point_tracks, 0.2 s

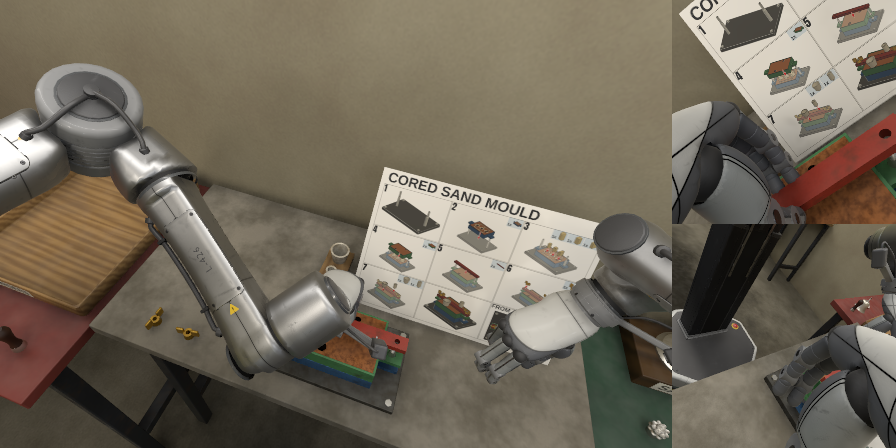R 267 219 560, -7 67 73, -98 10 -19, 48, tips 13 19 134, 26 83 135, 7 83 135, -11 44 71. L 12 170 640, -6 67 74, -33 68 -65, 19, tips 16 -33 134, 25 -68 135, 7 -68 135, -11 -47 60. Base. Camera 707, 7 -68 -73
0: (548.8, 330.1, 0.471)
1: (528.8, 362.3, 0.566)
2: (489.2, 369.8, 0.553)
3: (0.013, 0.019, 0.134)
4: (0.026, 0.083, 0.135)
5: (0.007, 0.083, 0.135)
6: (-0.011, 0.044, 0.071)
10: (347.2, 281.9, 0.551)
11: (338.1, 329.6, 0.627)
12: (345.1, 310.8, 0.652)
13: (0.016, -0.033, 0.134)
14: (0.025, -0.068, 0.135)
15: (0.007, -0.068, 0.135)
16: (-0.011, -0.047, 0.060)
base: (0.000, 0.000, 0.000)

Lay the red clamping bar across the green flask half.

0: (548.6, 330.0, 0.471)
1: (528.6, 362.3, 0.566)
2: (489.2, 369.8, 0.553)
3: (0.014, 0.019, 0.134)
6: (-0.011, 0.044, 0.070)
10: (347.0, 282.9, 0.554)
11: (339.5, 326.4, 0.635)
12: (343.7, 315.1, 0.650)
13: (0.016, -0.056, 0.126)
14: (0.024, -0.057, 0.131)
15: (0.006, -0.055, 0.130)
